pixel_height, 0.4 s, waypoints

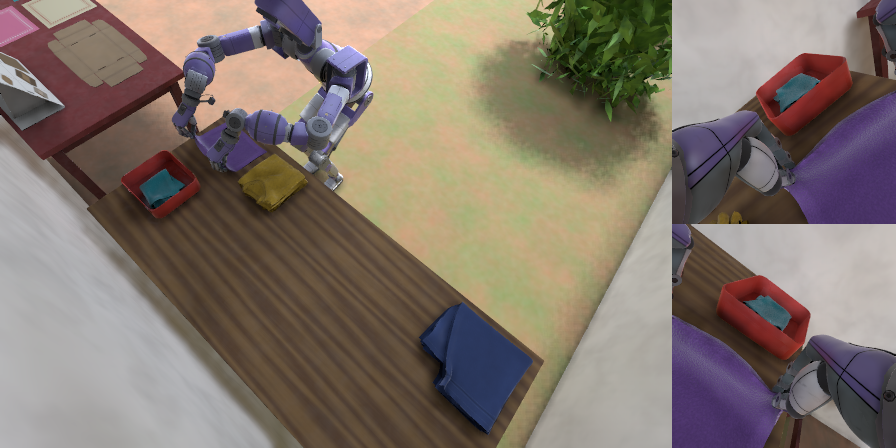R -534 1129 955, -2 100 -2, -67 -3 -74, 0, tips 16 36 124, 22 50 126, 8 49 125, -12 47 122. L -388 1129 807, -2 100 -2, 75 3 66, 0, tips 15 -36 124, 22 -49 125, 4 -49 125, -12 -47 121. Base. Camera 1196, 5 89 44, 100 -6 0

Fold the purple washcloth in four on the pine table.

R195126089499500501500t503535483i497480490m498490494r500500500 L226157089499500501500t504467484i496521489m501509495r500500500 B500500500
